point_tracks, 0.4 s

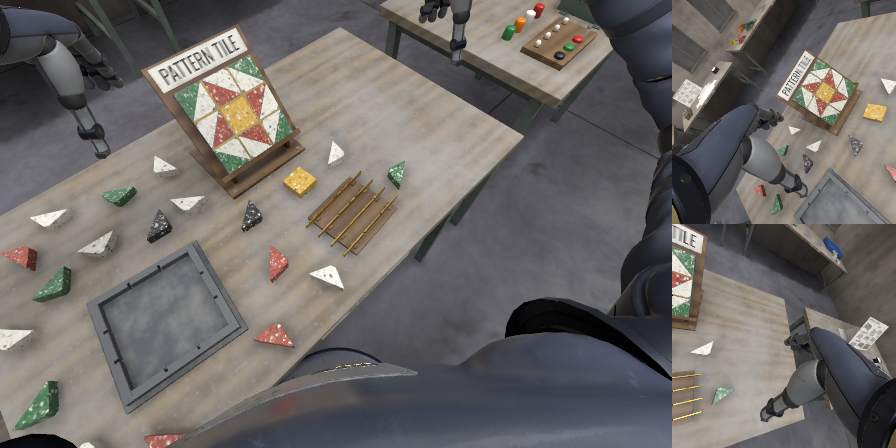R 165 -297 489, 0 48 88, -24 -85 47, 96, tips 15 -12 123, 21 106 124, 4 106 125, -13 107 122, -28 104 102. L -274 -134 370, 0 48 88, 24 85 -47, 96, tips 15 12 123, 21 -106 124, 4 -106 125, -13 -107 122, -28 -104 102. Base. Camera 611, 0 -48 -88
0: (469.0, -65.0, 0.384)
1: (455.7, 55.9, 0.462)
2: (426.2, 13.8, 0.517)
3: (0.015, -0.012, 0.123)
4: (0.021, 0.106, 0.124)
5: (0.004, 0.106, 0.125)
6: (-0.013, 0.107, 0.122)
7: (-0.028, 0.104, 0.102)
10: (12.3, -3.2, 0.264)
11: (98.6, 145.9, 0.342)
12: (109.0, 78.9, 0.397)
13: (0.015, 0.012, 0.123)
14: (0.021, -0.106, 0.124)
15: (0.004, -0.106, 0.125)
16: (-0.013, -0.107, 0.122)
17: (-0.028, -0.104, 0.102)
base: (0.000, 0.000, 0.000)

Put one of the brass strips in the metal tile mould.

0: (467.2, -66.1, 0.383)
1: (454.4, 55.2, 0.461)
2: (424.9, 13.1, 0.515)
10: (8.6, -2.8, 0.263)
11: (96.4, 146.6, 0.341)
12: (107.0, 79.3, 0.396)
base: (0.000, 0.000, -0.089)
